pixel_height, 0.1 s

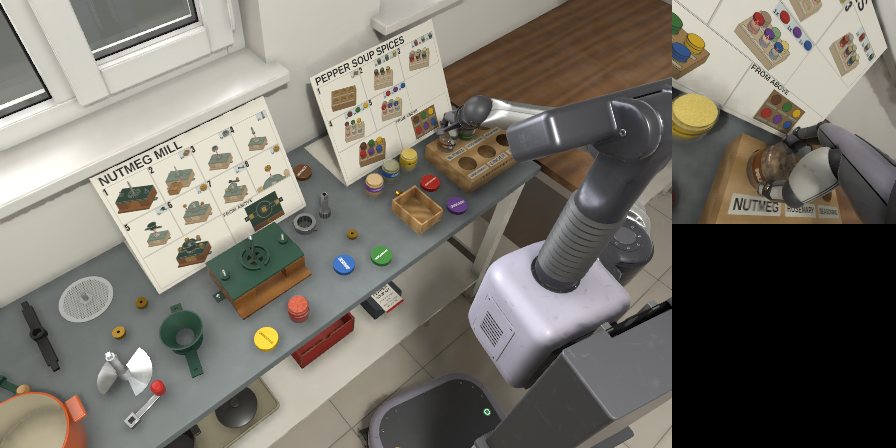R 305 942 1013, 1 100 0, -16 0 99, 40, tips 13 14 105, 20 67 105, 5 66 105, -8 37 47. Base. Camera 1019, 0 79 61, 100 0 0

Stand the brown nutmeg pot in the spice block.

R447140071500500500485t504537487i498478495m500480494r500500500 B500500500
